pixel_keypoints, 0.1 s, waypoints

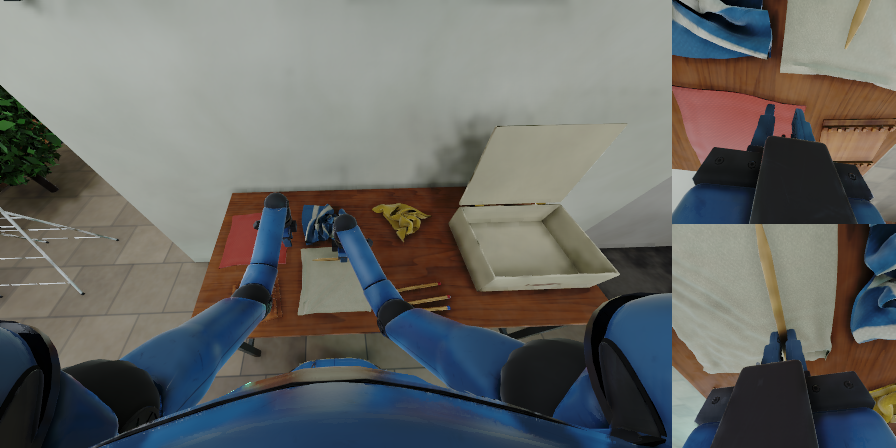R 31 137 911, 0 60 80, -4 -80 60, 11. L -193 67 912, 0 59 81, 4 81 -59, 27. Base. Camera 874, 0 -60 -80

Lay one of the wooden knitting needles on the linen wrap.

R498529527499554528498549520 L446497499451530500452516499
